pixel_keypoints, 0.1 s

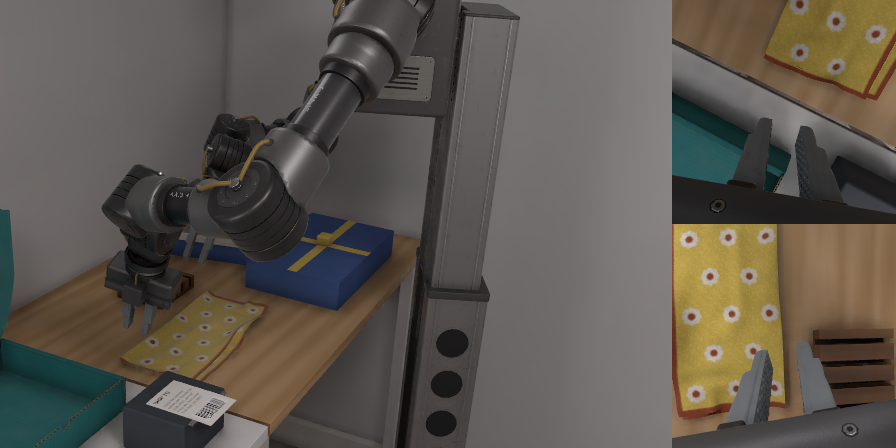R -281 61 1645, -33 94 5, -94 -33 8, 22. L -330 165 1370, -24 79 57, 94 33 -6, 22. Base. Camera 1560, 7 -93 -36

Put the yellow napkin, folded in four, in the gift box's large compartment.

R379459500369549500350538500 L310565500314652500291639500 B500500562
